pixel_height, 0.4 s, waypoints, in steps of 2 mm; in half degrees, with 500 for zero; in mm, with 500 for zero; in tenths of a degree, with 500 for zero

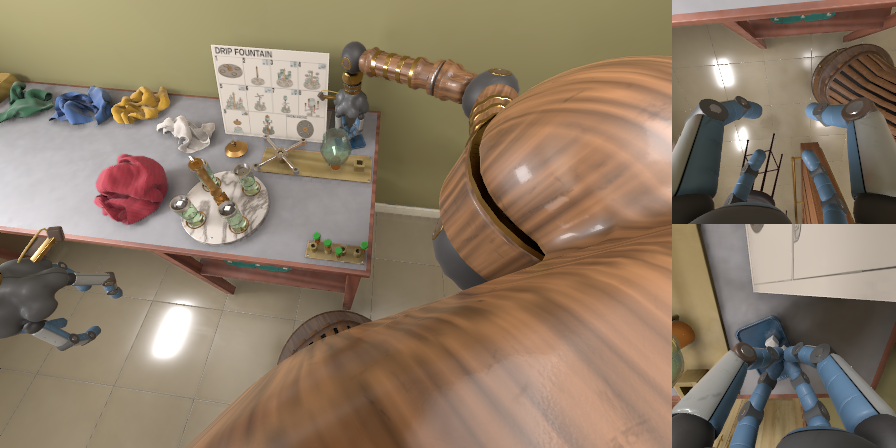R 56 719 799, 0 100 0, 80 0 60, 5, tips 0 -13 177, 12 0 177, 0 12 178, -12 0 177. L -533 558 90, 0 100 0, 83 0 55, 90, tips 0 55 179, 55 0 179, 0 -55 179, -55 0 179. Base. Camera 1607, 0 89 47, 100 0 0

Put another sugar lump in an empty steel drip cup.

R350132441500500500502t500500501i501500502m500501502r499500502 L085307525500500500499t500500500i500500501m500500501r500500501 B500500500
